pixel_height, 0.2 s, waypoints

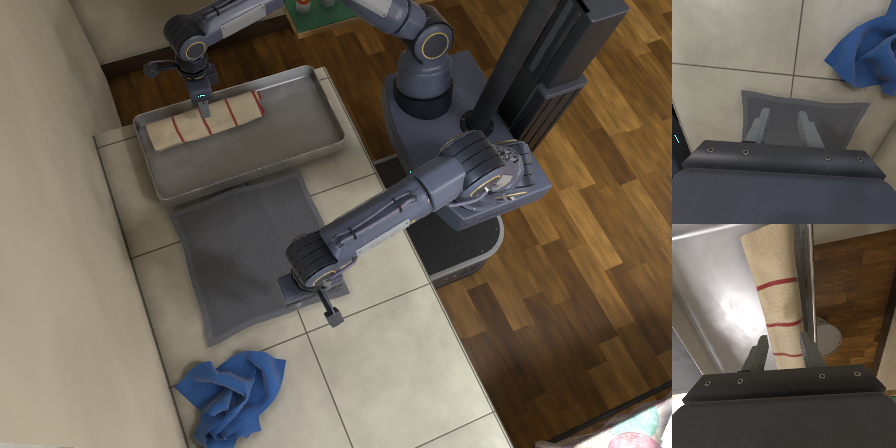R -235 1143 773, 0 100 -1, -32 1 95, 45. L 20 1093 301, 0 100 0, -92 0 -40, 40. Base. Camera 1230, 6 92 38, 100 -7 0

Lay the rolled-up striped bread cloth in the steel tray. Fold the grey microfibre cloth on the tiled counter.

R205109107501522499496 L308295137500500500494
